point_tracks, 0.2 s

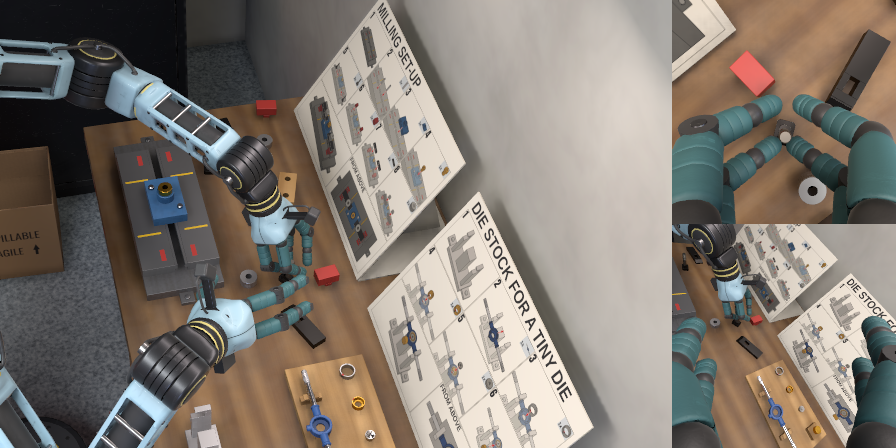R -104 92 1466, 38 -34 86, 91 0 -41, 112, tips 19 -66 131, 19 66 131, -19 66 131, -19 -66 131. L -68 67 1862, 33 72 61, -38 69 -61, 7, tips 19 14 129, 19 -9 128, -19 -10 127, -19 10 127. Base. Camera 2387, 8 -64 -76
0: (212.0, 332.8, 1.364)
1: (212.1, 292.3, 1.493)
2: (301.1, 294.7, 1.440)
3: (0.019, -0.066, 0.131)
4: (0.019, 0.066, 0.131)
5: (-0.019, 0.066, 0.131)
6: (-0.019, -0.066, 0.131)
10: (267.8, 210.6, 1.789)
11: (290.9, 268.8, 1.854)
12: (297.3, 257.4, 1.871)
13: (0.019, 0.014, 0.129)
14: (0.019, -0.009, 0.128)
15: (-0.019, -0.010, 0.127)
16: (-0.019, 0.010, 0.127)
base: (0.000, 0.000, 0.000)

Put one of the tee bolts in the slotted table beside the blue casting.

0: (211.9, 332.8, 1.364)
1: (212.0, 292.3, 1.493)
2: (300.9, 294.7, 1.439)
10: (268.7, 213.5, 1.794)
11: (289.9, 275.2, 1.853)
12: (300.3, 256.6, 1.880)
13: (0.019, 0.020, 0.131)
14: (0.019, -0.020, 0.131)
15: (-0.019, -0.020, 0.131)
16: (-0.019, 0.020, 0.131)
